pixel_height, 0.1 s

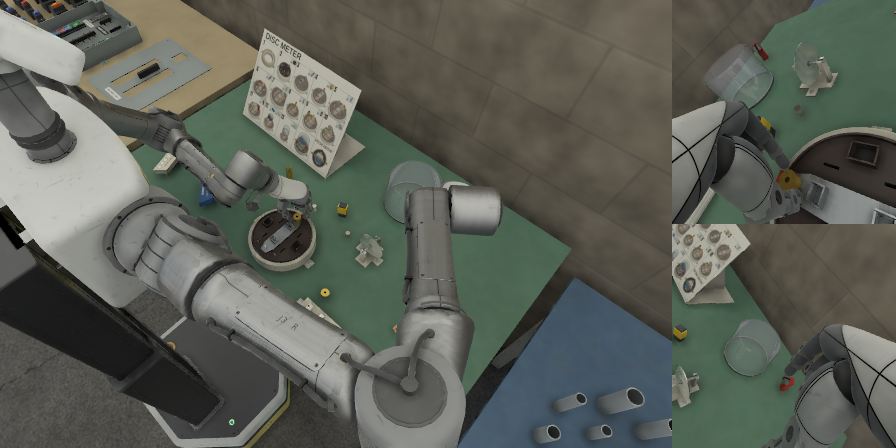R 223 732 470, 0 100 0, 23 0 97, 54, tips 11 2 134, 16 99 135, 7 47 80, -11 43 71. L -104 975 647, 0 100 -1, -99 -1 -14, 14, tips 15 -29 134, 16 -73 136, 6 -46 80, -11 -43 71. Base. Camera 1044, 0 84 54, 100 -1 0

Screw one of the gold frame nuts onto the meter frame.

R439221312500500500501t500500500i500500500m500500500r500500499 L297215069501497499501t500500500i500501500m500500500r500500500 B500500500
